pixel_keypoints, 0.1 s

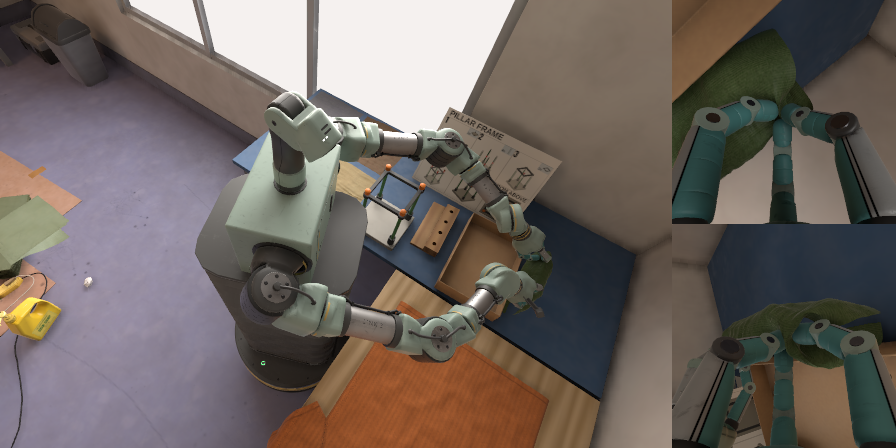R 591 206 1052, 70 25 67, -71 27 65, 4, tips 0 -3 144, 14 8 144, -10 6 144. L 669 103 1120, 70 50 51, 44 -86 25, 5, tips 0 6 146, 13 -7 144, -9 -7 144. Base. Camera 1875, 7 -53 -85

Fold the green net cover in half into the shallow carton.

R670584511683593520678594513t500502499i498499499m502499499 L680514510693537515692544518t500495498i499501499m503504498 B500500500
